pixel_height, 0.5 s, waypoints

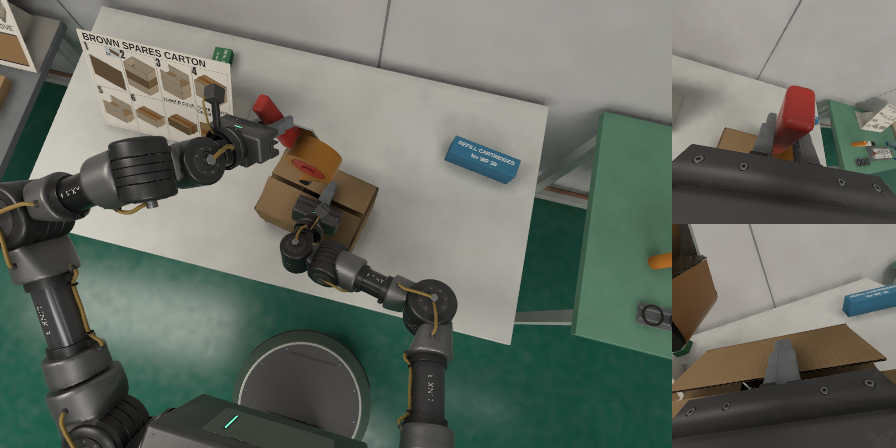R -11 1048 326, 38 36 85, 92 0 -40, 0. L -103 743 357, 54 58 61, 84 -35 -42, 22. Base. Camera 1271, 0 98 22, 100 0 0

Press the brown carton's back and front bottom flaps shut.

R331188203500500500501 L339151514506500512478 B499500500
